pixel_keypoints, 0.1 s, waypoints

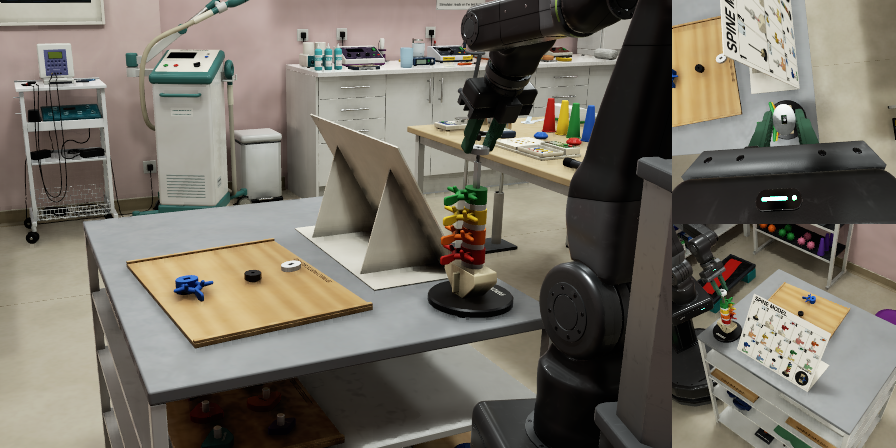R 238 -134 1292, -19 70 69, 92 -11 37, 32. Base. Camera 528, 0 -96 -29

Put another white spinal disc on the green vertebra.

R665298502635386506646385497 B500500500
